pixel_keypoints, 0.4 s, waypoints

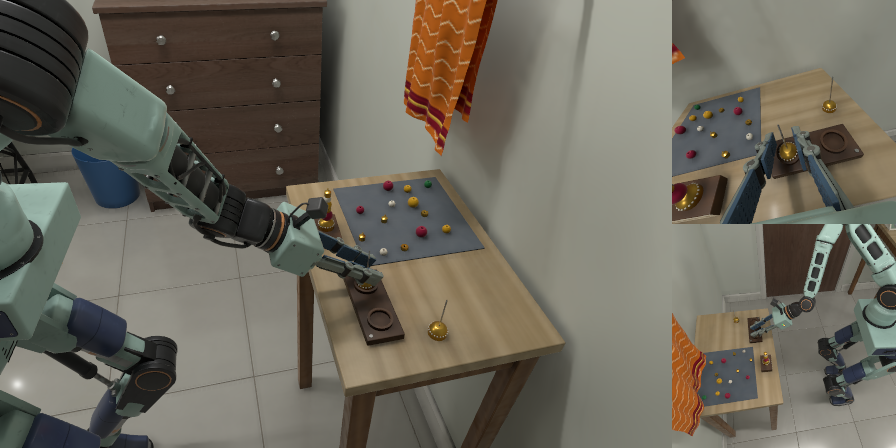R 52 74 829, 78 34 53, 24 63 -74, 30. Base. Camera 653, 5 -76 -65

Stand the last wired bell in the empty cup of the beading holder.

R452535470508555470515586469 B500500500
